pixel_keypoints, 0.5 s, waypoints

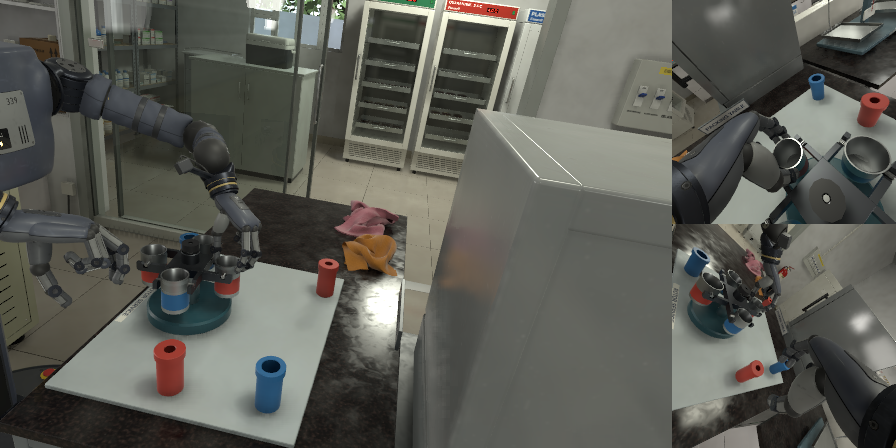R -342 85 622, 22 90 37, 73 -40 55, 52, tips 15 13 124, 24 80 125, 6 80 125, -10 40 66, -21 39 59. L -215 76 899, -24 96 13, -90 -27 34, 42, tips 15 -17 125, 24 -75 125, 6 -75 125, -10 -43 56, -22 -42 51. Camera 599, 13 -91 -40

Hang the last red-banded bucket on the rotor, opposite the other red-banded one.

R216472500225610498283571502t500500500i501500500m500500500r500500500l501500500 L406473491382552492401565493t505456483i497525493m499522492r500500500l501500500
